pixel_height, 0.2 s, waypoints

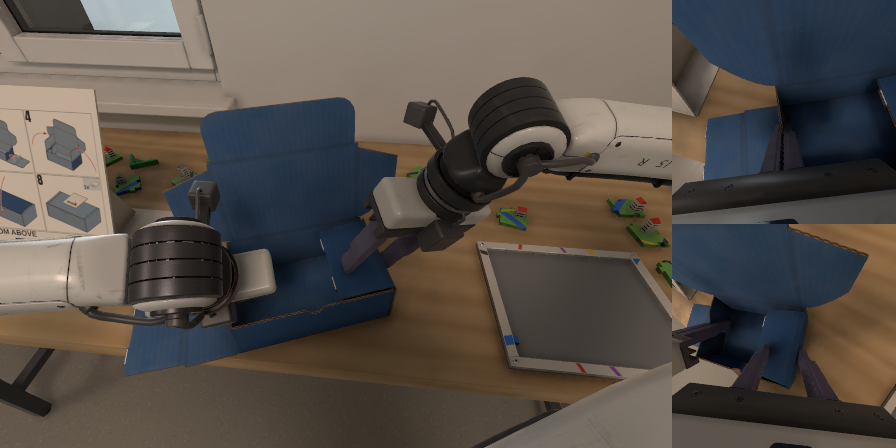R 48 365 287, -37 91 20, 89 29 34, 54. L -151 422 266, -12 88 46, 97 0 26, 2. Base. Camera 443, 0 71 70, 100 0 0

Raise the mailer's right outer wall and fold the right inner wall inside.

R368263067504505485497 L237294017499501499498 B500500500
